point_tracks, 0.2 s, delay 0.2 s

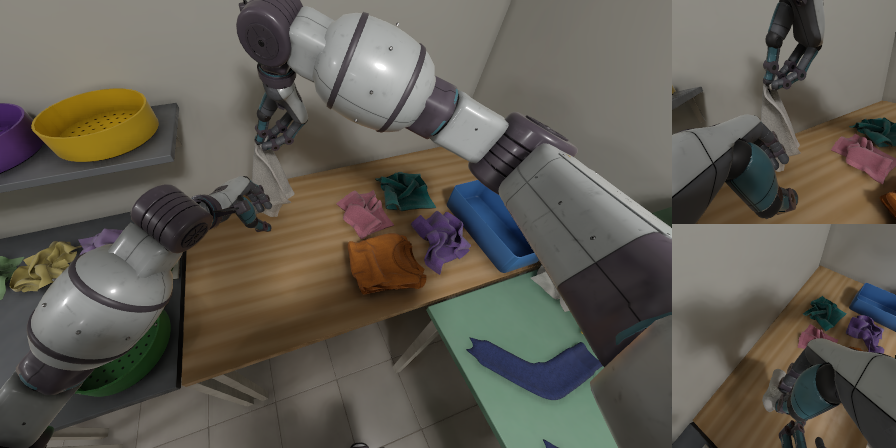R -166 -200 610, -64 50 58, 67 1 74, 0, tips 22 51 154, 30 68 156, 6 62 155. L -178 -22 648, 35 41 84, 20 85 -50, 42, tips 22 -27 153, 30 -89 155, 6 -90 155. Base. Head -7 51. Camera 695, 0 -63 -78
0: (291.9, 96.9, 0.540)
1: (259.9, 135.9, 0.603)
2: (267.4, 138.1, 0.617)
3: (0.022, 0.051, 0.154)
4: (0.030, 0.068, 0.156)
5: (0.006, 0.062, 0.155)
10: (229.7, 188.9, 0.547)
11: (264.0, 224.9, 0.632)
12: (262.5, 204.1, 0.663)
13: (0.022, -0.027, 0.153)
14: (0.030, -0.089, 0.155)
15: (0.006, -0.090, 0.155)
base: (0.000, 0.000, 0.000)
head: (-0.122, 0.894)

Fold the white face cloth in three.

0: (292.1, 96.9, 0.541)
1: (260.0, 135.9, 0.603)
2: (267.6, 138.1, 0.618)
3: (0.026, 0.088, 0.136)
4: (0.028, 0.042, 0.143)
5: (0.007, 0.049, 0.148)
10: (255.6, 177.9, 0.554)
11: (273.0, 220.7, 0.638)
12: (275.0, 200.4, 0.671)
13: (0.022, -0.027, 0.154)
14: (0.030, -0.090, 0.155)
15: (0.006, -0.089, 0.155)
